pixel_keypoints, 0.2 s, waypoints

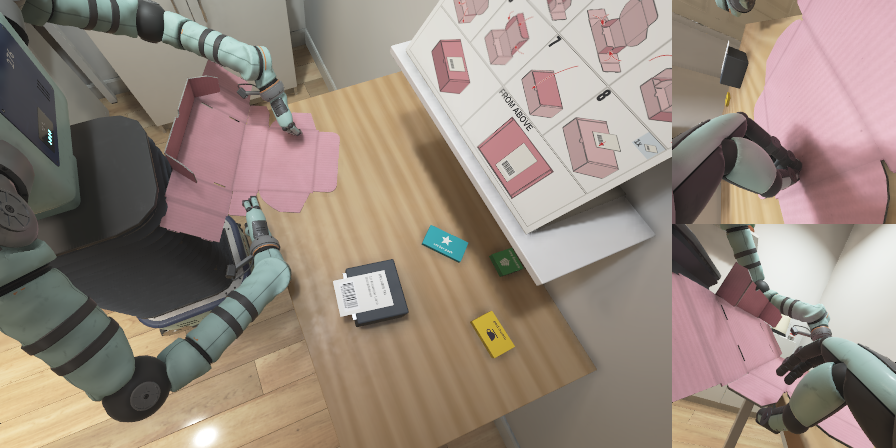R -220 -22 806, -45 -21 87, 4 -98 -22, 40, tips 13 13 104, 18 66 105, 3 66 105. L -114 -261 921, 34 23 91, -36 -86 36, 0, tips 10 -33 103, 18 -38 104, 3 -40 105. Base. Camera 1506, 1 -39 -92

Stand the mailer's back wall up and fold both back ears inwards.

R423500504411504504411465503t500500500i500500500m500500500 L437327502458357502460365502t501497500i501497501m500501500 B500501500
